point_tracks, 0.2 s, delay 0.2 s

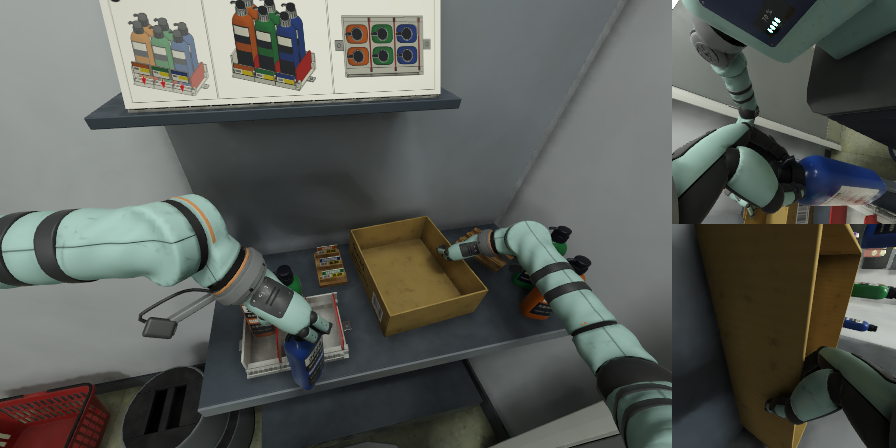R 310 72 731, -6 -2 100, -95 31 -5, 0, tips 14 31 105, 19 42 104, 3 41 104. L -51 147 362, 10 57 82, -93 -24 28, 23, tips 12 -21 104, 16 -57 105, 3 -57 105. Base. Head -11 38. Camera 1436, 1 -74 -67
0: (469.2, 254.4, 0.611)
1: (448.0, 247.4, 0.731)
2: (441.4, 249.6, 0.730)
3: (0.014, 0.031, 0.105)
4: (0.019, 0.042, 0.104)
5: (0.003, 0.041, 0.104)
10: (273.8, 300.4, 0.264)
11: (285.2, 322.9, 0.368)
12: (312.4, 333.7, 0.356)
13: (0.012, -0.021, 0.104)
14: (0.016, -0.057, 0.105)
15: (0.003, -0.057, 0.105)
base: (0.000, 0.000, 0.000)
head: (-0.196, 0.660)

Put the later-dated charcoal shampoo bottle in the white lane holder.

0: (469.1, 255.0, 0.613)
1: (448.0, 247.8, 0.733)
2: (441.4, 250.0, 0.732)
3: (0.015, 0.055, 0.094)
4: (0.016, 0.027, 0.096)
5: (0.004, 0.037, 0.102)
10: (273.2, 300.1, 0.263)
11: (289.7, 324.6, 0.365)
12: (307.2, 331.6, 0.357)
13: (0.016, -0.059, 0.085)
14: (0.016, -0.029, 0.093)
15: (0.004, -0.043, 0.098)
